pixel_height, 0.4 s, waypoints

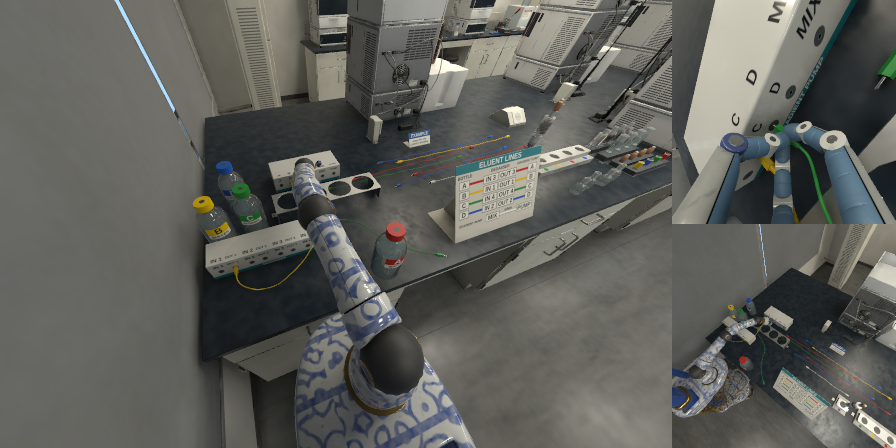R -161 673 854, -18 76 63, 21 65 -73, 0, tips 0 -1 139, 10 2 144, -10 4 144. Base. Camera 722, 0 75 66, 100 0 0

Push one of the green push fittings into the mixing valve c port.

R301180049502500500527t500513491i467485470m531484472 B500500500
